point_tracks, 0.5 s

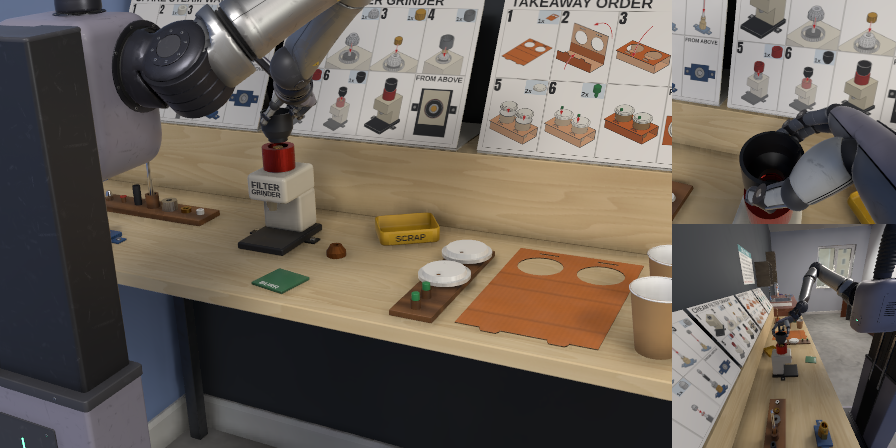R -104 -194 1591, -51 53 68, 64 -30 71, 52, tips 12 6 105, 20 70 105, 5 70 105, -9 36 47. Base. Camera 603, -5 -94 -35
0: (309.9, 72.4, 1.509)
1: (263.5, 119.5, 1.566)
2: (291.0, 110.9, 1.617)
3: (0.012, 0.006, 0.105)
4: (0.020, 0.070, 0.105)
5: (0.005, 0.070, 0.105)
6: (-0.009, 0.036, 0.047)
base: (0.000, 0.000, 0.000)

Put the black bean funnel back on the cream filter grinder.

0: (310.0, 82.7, 1.517)
1: (267.1, 128.7, 1.579)
2: (288.7, 121.7, 1.619)
3: (0.013, 0.026, 0.103)
4: (0.019, 0.060, 0.104)
5: (0.005, 0.060, 0.103)
